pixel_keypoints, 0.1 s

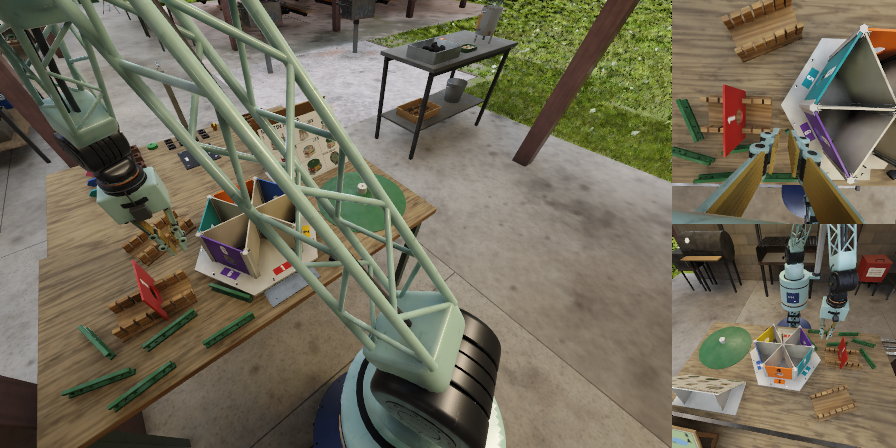R -477 63 771, 1 66 75, 86 -40 33, 18. Base. Camera 848, 0 -67 -74

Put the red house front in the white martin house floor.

R298503480315547480329538482 B500500500
